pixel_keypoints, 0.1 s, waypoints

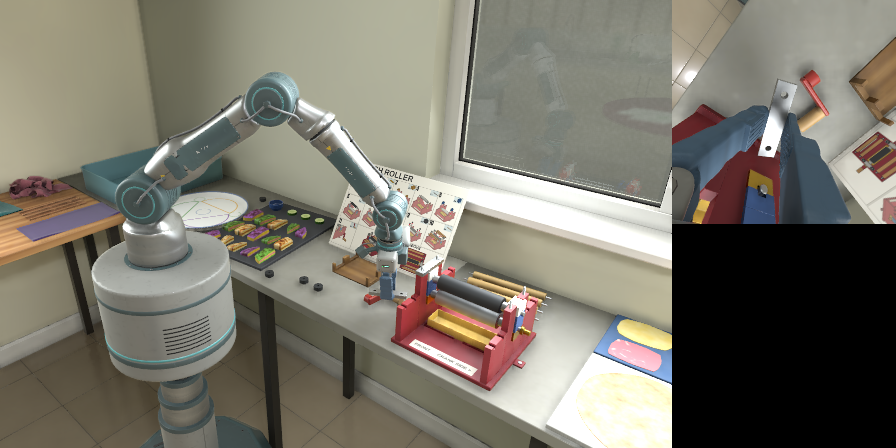R 141 173 1398, 4 83 56, 24 -55 80, 21. Base. Camera 838, 0 -90 -43

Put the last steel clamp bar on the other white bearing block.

R554527491552588494553577488 B501500500
